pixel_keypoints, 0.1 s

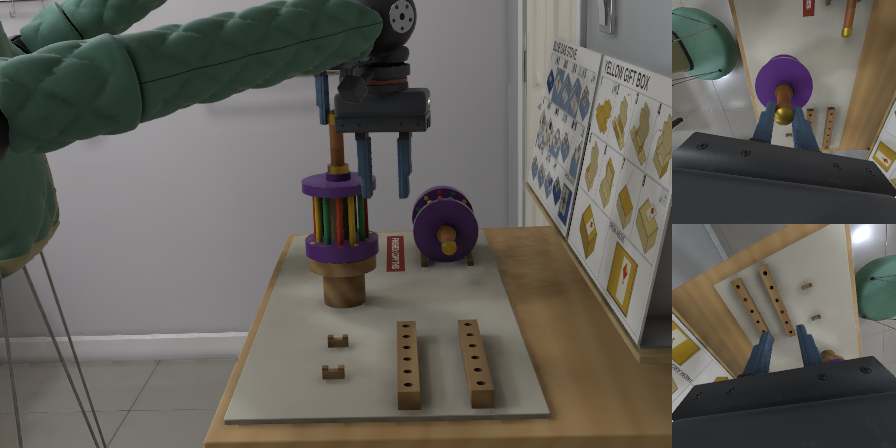R 62 -45 1136, 5 97 25, -97 -1 23, 35. L -1 -166 1408, 5 97 25, 93 5 -36, 24. Camera 509, -5 -97 -26

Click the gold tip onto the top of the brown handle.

R545301500 L495222500517339498481338502
